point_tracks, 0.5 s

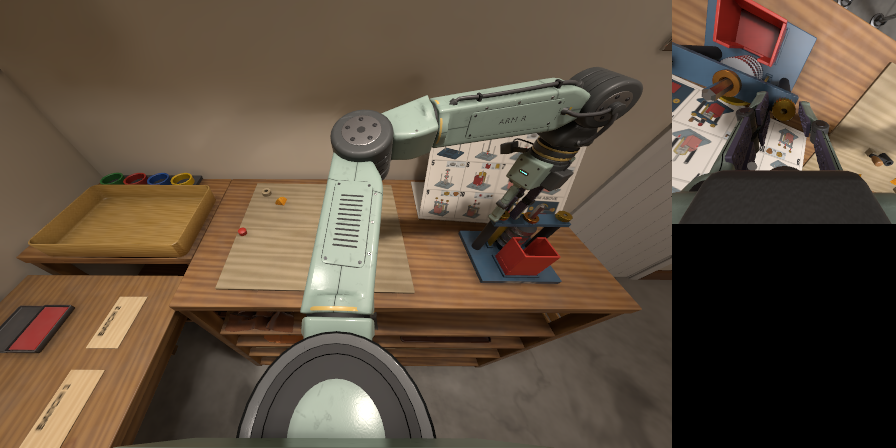R 397 -30 528, 0 67 75, -92 29 -26, 38. Base. Head 0 49. Camera 1336, 0 -66 -75
0: (537.8, 166.7, 0.438)
1: (512.4, 206.8, 0.535)
2: (494.3, 213.6, 0.520)
base: (0.000, 0.000, 0.000)
head: (0.002, 0.848)

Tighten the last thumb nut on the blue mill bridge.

0: (538.3, 166.9, 0.437)
1: (497.5, 201.7, 0.547)
2: (510.4, 219.4, 0.508)
